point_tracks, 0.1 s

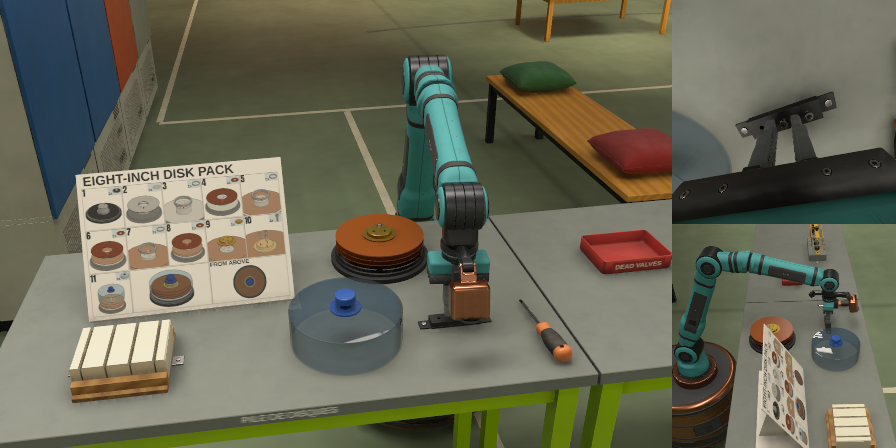R 233 166 1338, 3 88 47, 100 -3 -1, 20. Base. Camera 814, -3 -88 -47
0: (457.6, 254.9, 1.282)
1: (444.1, 308.1, 1.338)
2: (464.4, 307.5, 1.338)
base: (0.000, 0.000, 0.000)

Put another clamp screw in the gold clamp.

0: (457.6, 254.8, 1.282)
1: (449.1, 307.9, 1.338)
2: (459.4, 307.6, 1.338)
